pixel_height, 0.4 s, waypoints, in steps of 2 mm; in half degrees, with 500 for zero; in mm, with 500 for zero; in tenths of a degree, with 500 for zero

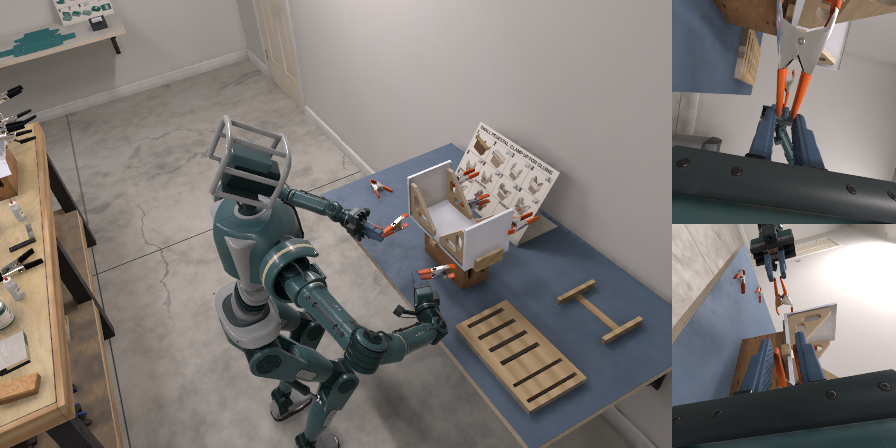R 101 1209 1118, -14 2 99, -1 -100 2, 26. L 3 1216 1333, 72 1 -69, 1 -100 -1, 20. Base. Camera 2163, -8 65 76, 99 12 0

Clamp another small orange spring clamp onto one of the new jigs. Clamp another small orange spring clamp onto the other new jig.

R417277475502505500492 L378234474500500500491 B500500500
